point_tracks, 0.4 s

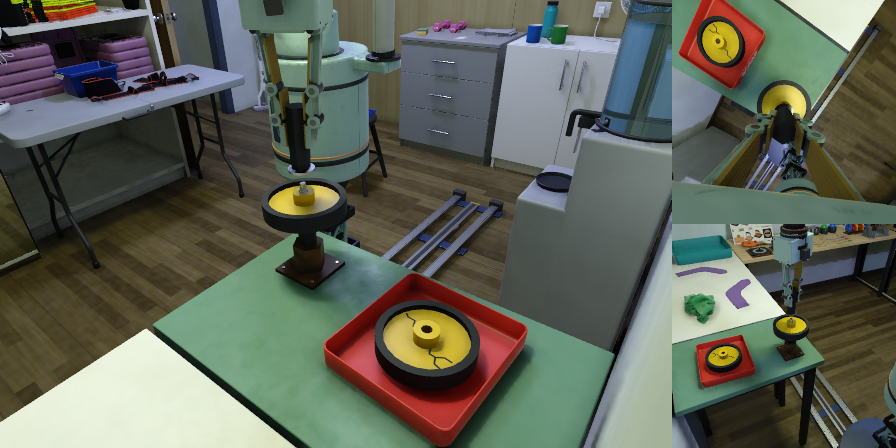R -63 -156 762, 4 85 52, -96 -11 25, 30. Camera 553, -5 -85 -53
0: (290.7, 55.2, 0.699)
1: (311.4, 130.7, 0.755)
2: (283.4, 129.0, 0.768)

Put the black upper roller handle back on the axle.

0: (291.1, 60.0, 0.703)
1: (303.3, 134.3, 0.763)
2: (292.1, 133.6, 0.768)
